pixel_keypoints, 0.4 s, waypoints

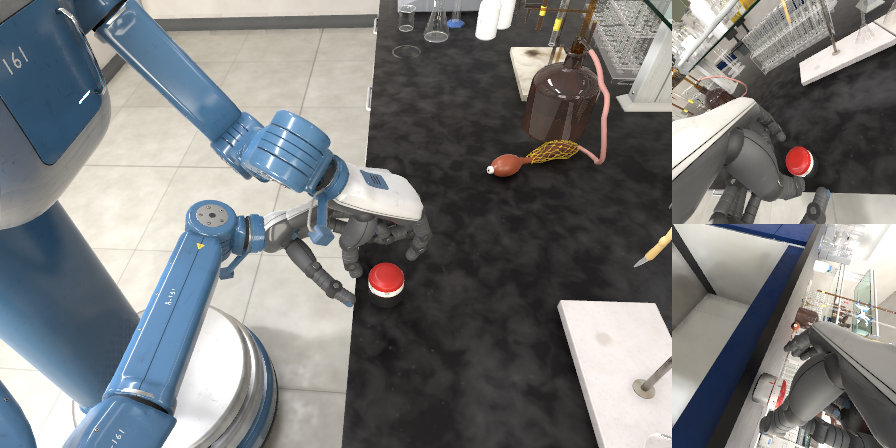R 50 74 818, 84 54 -2, 44 -67 60, 136, tips 19 -10 175, 30 147 177, 6 149 178, -18 150 172, -38 137 150. L 85 58 753, 7 68 73, -96 26 -14, 53, tips 23 -12 176, 21 -112 178, 9 -62 105, -14 -57 94, -30 -55 86. Camera 694, -6 -69 -73

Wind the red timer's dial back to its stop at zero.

R439501482474605480514510482t502494500i500502499m500500500r500500500l498510496 L553387450531478465571477445t498492500i500499500m500500499r500500500l500500500
